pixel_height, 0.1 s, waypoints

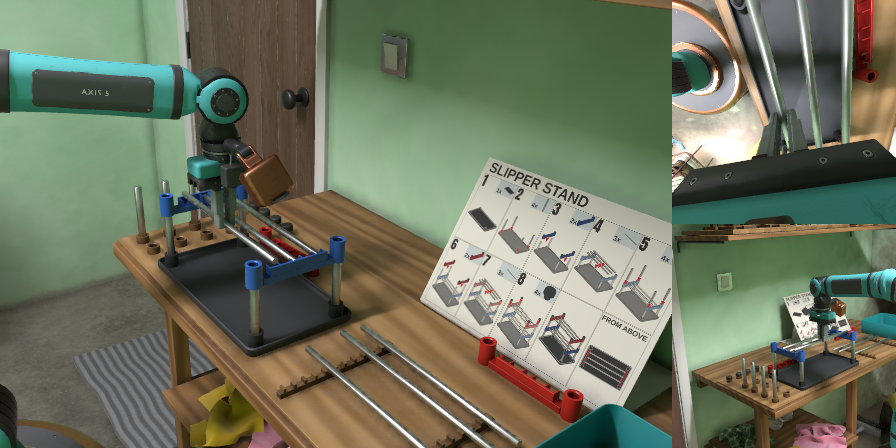R -187 498 1103, 0 100 0, 81 0 59, 11. Base. Camera 671, 1 41 91, 100 -2 0

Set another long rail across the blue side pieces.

R224223164501500501489
